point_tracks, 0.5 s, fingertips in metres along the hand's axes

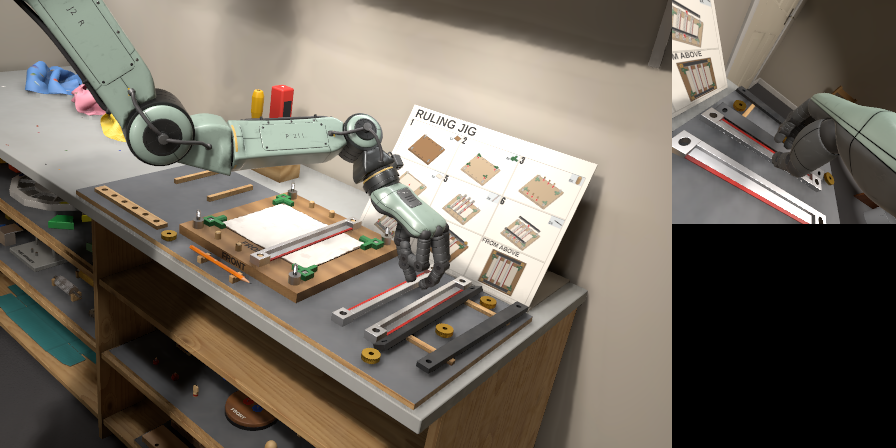R 146 90 1202, 1 95 31, 75 19 -63, 16, tips 20 39 148, 31 73 150, 8 73 150, -14 49 80. Base. Camera 1406, 12 -90 -42
0: (420.6, 208.4, 1.165)
1: (410.3, 272.0, 1.213)
2: (427.3, 276.9, 1.191)
3 thumb: (0.020, 0.039, 0.148)
4 index: (0.031, 0.073, 0.150)
5 middle: (0.008, 0.073, 0.150)
6 ring: (-0.014, 0.049, 0.080)
base: (0.000, 0.000, 0.000)

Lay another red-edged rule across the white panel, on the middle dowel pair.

0: (422.7, 210.8, 1.163)
1: (412.9, 274.4, 1.211)
2: (430.1, 279.3, 1.188)
3 thumb: (0.020, 0.038, 0.148)
4 index: (0.031, 0.074, 0.150)
6 ring: (-0.014, 0.049, 0.079)
